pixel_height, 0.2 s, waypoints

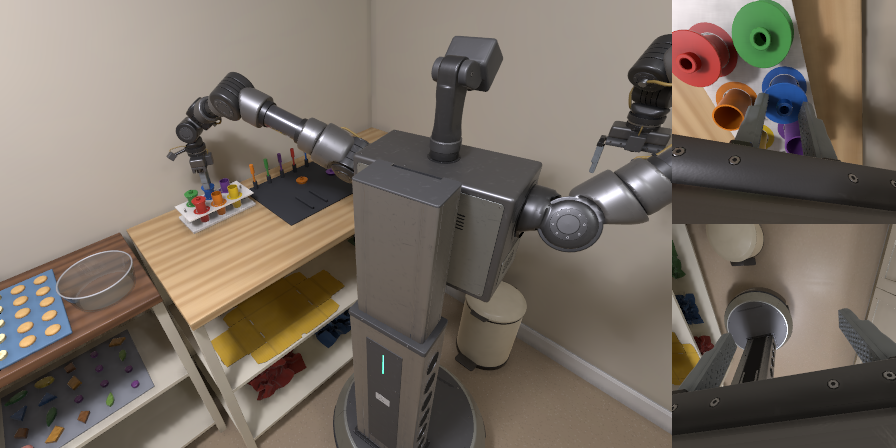R 686 482 810, 0 100 0, 78 0 -63, 110. L -521 638 1170, 0 100 0, -20 0 98, 34. Base. Camera 754, -4 59 81, 100 7 0

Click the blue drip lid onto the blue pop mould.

R620172272 L206182117500500500501 B500500500
